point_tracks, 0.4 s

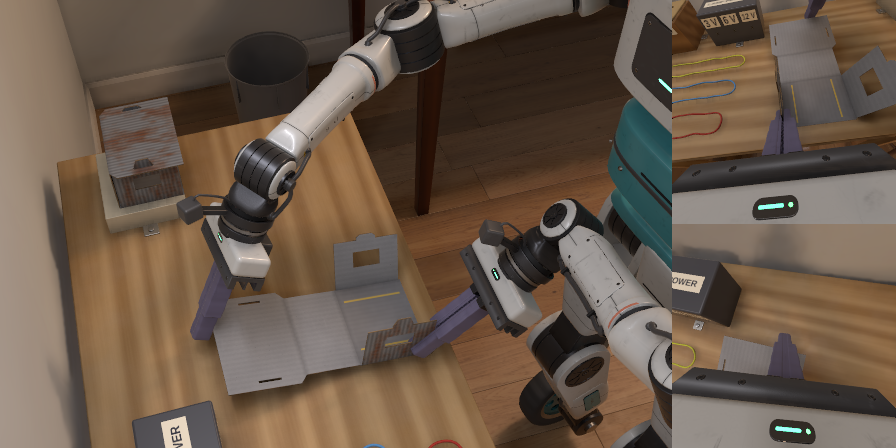R -182 143 1251, -37 81 45, -37 -57 74, 0. L 116 164 1247, -68 61 40, -28 -73 63, 2. Base. Camera 1083, -2 -65 -76
0: (228.8, 257.7, 1.197)
1: (203.0, 332.8, 1.244)
2: (199.2, 323.2, 1.259)
10: (487.0, 292.7, 1.199)
11: (418.0, 337.6, 1.254)
12: (423.3, 350.4, 1.240)
base: (0.000, 0.000, 0.000)

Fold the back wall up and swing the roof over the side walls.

0: (237.6, 231.4, 1.162)
1: (215.1, 310.0, 1.212)
2: (211.2, 300.4, 1.227)
10: (481.2, 291.6, 1.195)
11: (415.1, 337.9, 1.253)
12: (420.1, 349.9, 1.241)
